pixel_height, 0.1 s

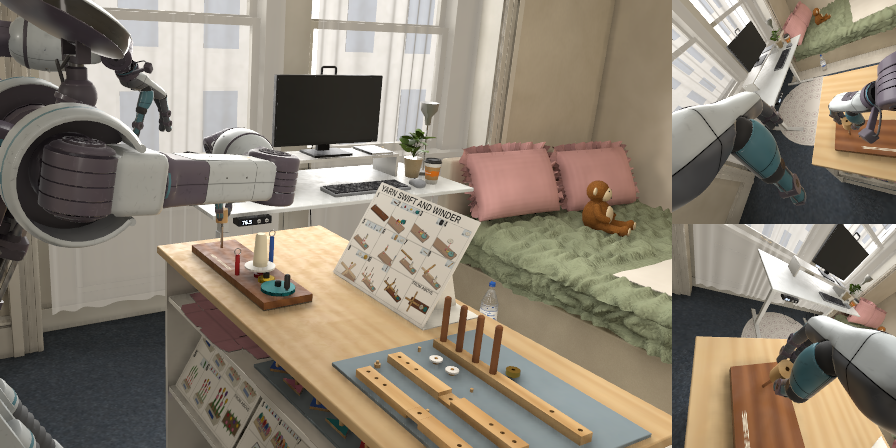R -301 614 2057, 0 100 0, 6 0 100, 27, tips 22 34 153, 34 82 155, 9 82 154. L -501 374 2027, 0 100 0, -38 0 -93, 119, tips 21 14 152, 30 -130 154, 6 -130 154. Base. Camera 755, 2 29 96, 100 -7 0

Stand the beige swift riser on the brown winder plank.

R221212138500500500485t500510497i499495499m500496498 B500500500
